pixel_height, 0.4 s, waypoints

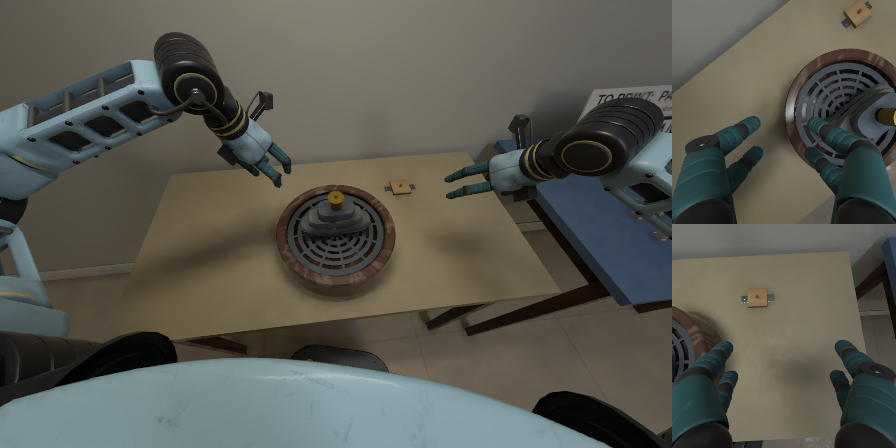R 311 358 341, -4 87 49, 100 0 7, 106, tips 18 -61 131, 19 61 131, -19 61 131, -19 -61 131. L -142 338 366, 17 95 27, 85 -1 -53, 48, tips 18 32 131, 19 -32 131, -19 -32 131, -19 31 131. Base. Head 7 56. Camera 564, 0 83 56, 100 0 0

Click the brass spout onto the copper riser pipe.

R478184206500500500501t500500500i500500500m500500500r500501500 L247164211516473492500t500500500i500500499m500500500r500500500 B500500500 E500500
